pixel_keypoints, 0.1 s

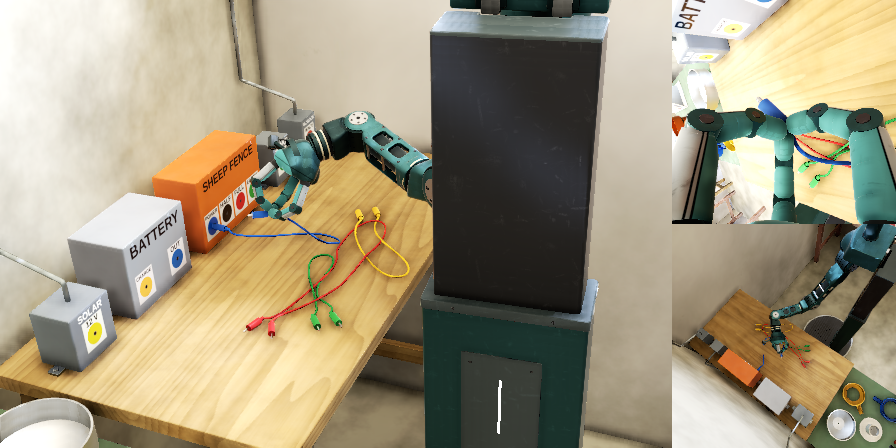R -134 -20 1764, -54 84 11, 80 47 37, 2, tips 0 -6 133, 10 6 138, -9 5 138. Base. Camera 983, -6 -87 -49

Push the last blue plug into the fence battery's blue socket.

R463406501427481501435487500t500501499i491495493m510494493 B460501484
